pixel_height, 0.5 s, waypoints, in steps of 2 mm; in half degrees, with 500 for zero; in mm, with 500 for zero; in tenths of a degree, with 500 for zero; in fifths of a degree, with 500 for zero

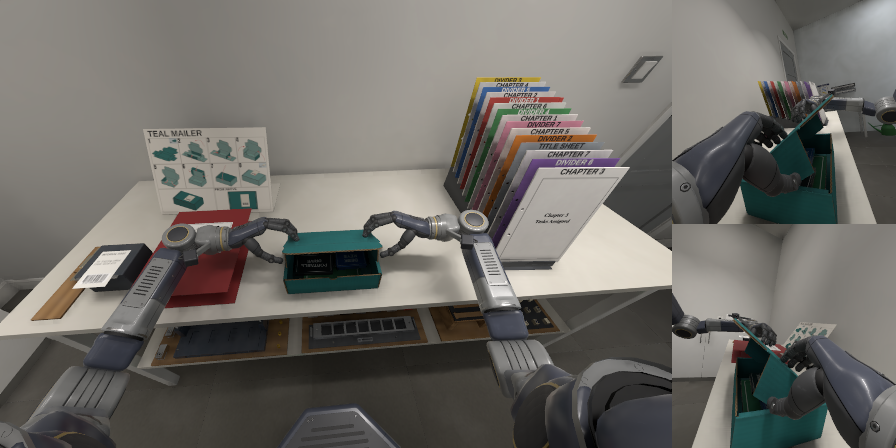R 106 449 386, -76 61 -23, -65 -64 41, 57, tips 15 11 124, 21 84 126, 4 83 125, -12 84 122, -28 87 109. L -128 448 368, 78 62 -11, -58 64 -50, 56, tips 15 -11 124, 21 -83 125, 4 -82 125, -12 -83 122, -27 -85 109. Base. Head -5 44. Camera 1372, 0 70 71, 100 0 0

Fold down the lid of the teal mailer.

R386244466517495468539t500476498i500522498m500523500r500520500l500518493 L282259446527525528498t500500500i499504500m500500501r500500500 B500500500
